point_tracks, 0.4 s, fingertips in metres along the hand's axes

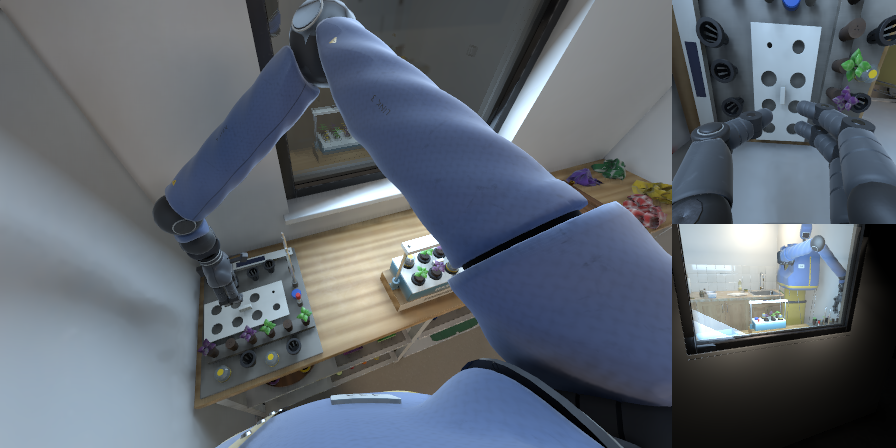R -332 213 759, 0 68 74, 35 69 -63, 30, tips 0 -27 177, 15 26 178, -15 26 178. Base. Camera 885, 0 -68 -74
0: (218.8, 269.1, 0.671)
1: (232.0, 282.2, 0.775)
2: (233.0, 295.6, 0.743)
3 thumb: (0.000, -0.027, 0.177)
4 index: (0.015, 0.026, 0.178)
5 middle: (-0.015, 0.026, 0.178)
base: (0.000, 0.000, 0.000)

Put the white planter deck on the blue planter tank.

0: (226.9, 281.8, 0.724)
1: (238.0, 292.4, 0.828)
2: (239.3, 305.3, 0.797)
3 thumb: (0.000, -0.027, 0.176)
